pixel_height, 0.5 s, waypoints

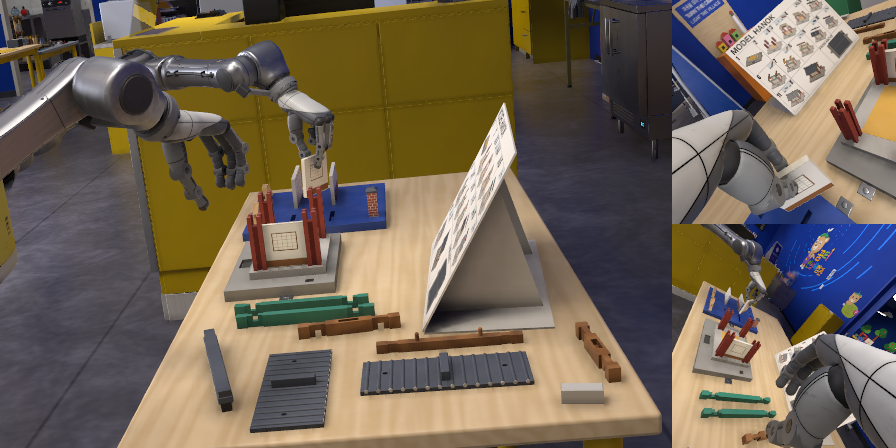R -206 296 1285, 15 96 23, 53 -28 80, 40, tips 14 23 134, 25 79 135, 6 79 136, -11 80 131. L -87 399 1886, 1 100 -1, -87 1 50, 0, tips 17 -40 134, 18 -58 135, 7 -48 68, -11 -47 60. Base. Camera 536, -3 27 96, 99 11 0

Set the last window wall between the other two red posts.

R211188240500500500499t500500501i500500500m500501500r500500500 L296146184498565498500t503472488i505528486m500500500r500500500 B500500500
